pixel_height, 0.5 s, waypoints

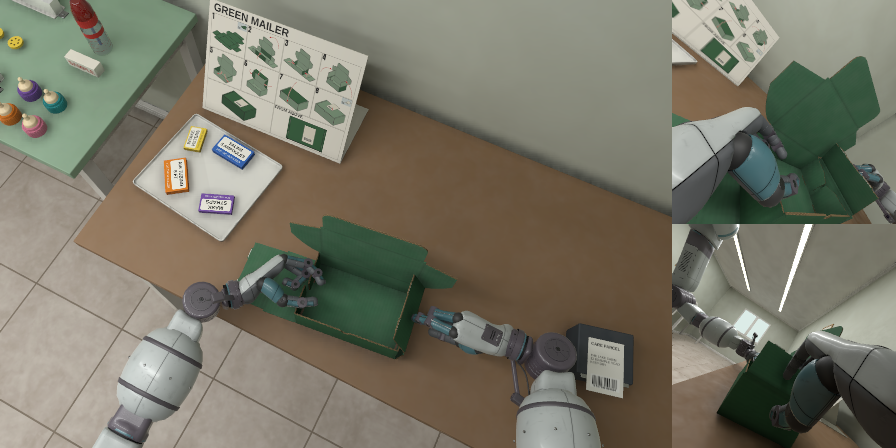R 202 1160 260, -70 65 31, -60 -76 25, 31, tips 21 22 153, 22 93 154, 9 54 92. L -42 1182 346, 93 17 -33, -33 -3 -94, 17, tips 28 -31 151, 25 -81 150, 9 -56 78. Base. Camera 1260, 0 92 40, 100 0 0

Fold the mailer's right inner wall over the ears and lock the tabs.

R408317094501500504501t500500500i499502500m500500500 L314290068499500499501t495499500i498496501m500500500
